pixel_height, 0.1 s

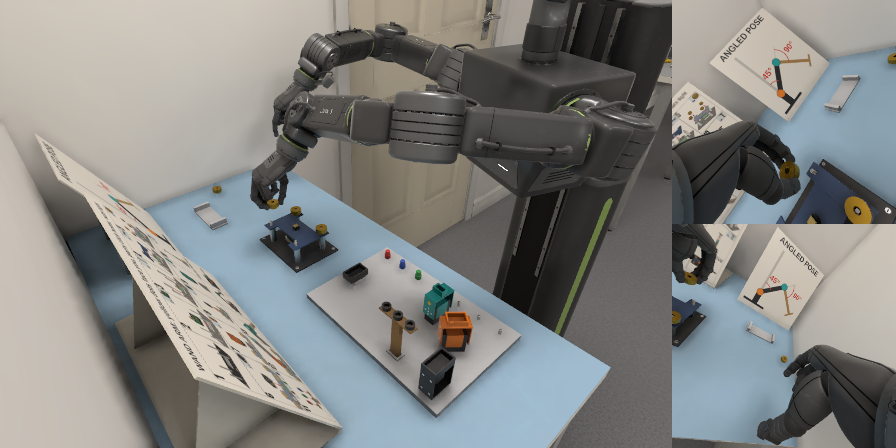R -133 406 1001, 0 100 0, -96 0 -29, 42, tips 13 2 105, 12 76 106, 5 37 62, -8 34 56, -18 33 50. L -153 455 736, 1 100 0, 94 0 34, 16, tips 12 -23 104, 20 -51 106, 5 -52 105, -8 -36 47, -19 -35 43. Base. Camera 557, -2 57 82, 100 4 0

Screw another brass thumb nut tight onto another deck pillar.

R290129151500500500501t500500500i500500500m500500500r500500500l500500500 L268207080500493502485t502485495i498510496m500506498r500500500l500500500 B500500500
